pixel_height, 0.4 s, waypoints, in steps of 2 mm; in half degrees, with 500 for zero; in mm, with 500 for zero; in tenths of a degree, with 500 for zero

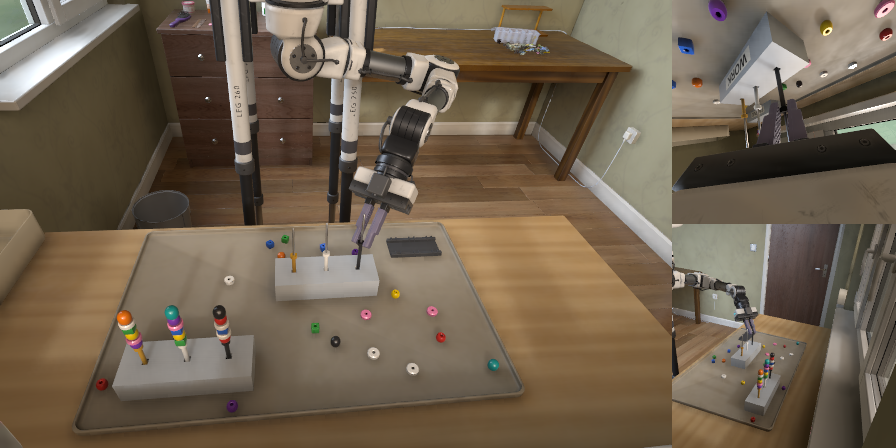R 72 472 536, -36 69 -62, 86 -2 -52, 11. Base. Camera 1366, 3 63 77, 100 -5 0

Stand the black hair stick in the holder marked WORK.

R361243441500500500489 B500500500
